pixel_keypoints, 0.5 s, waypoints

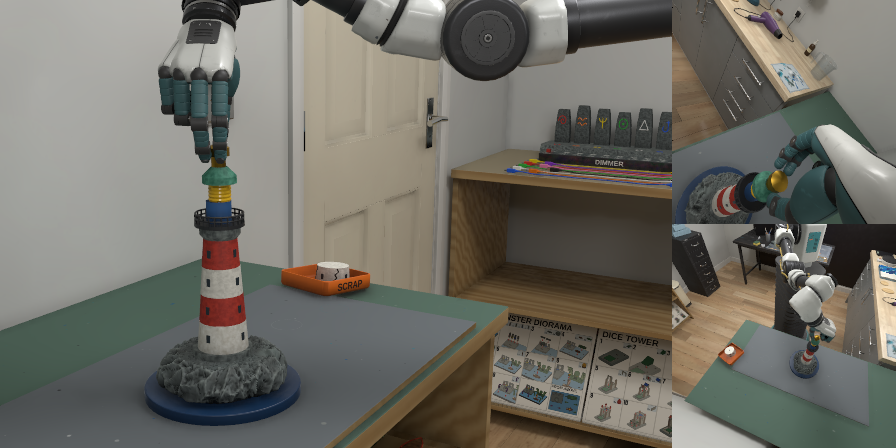R -130 -84 917, -1 97 23, -4 23 -97, 28, tips 15 25 124, 23 69 126, 7 68 125, -10 41 65, -21 39 60. Base. Camera 1268, 1 -97 -22

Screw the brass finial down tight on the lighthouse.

R378213500383378496378386503t500504500i500494500m500495500r500500500l500500500 B500500500
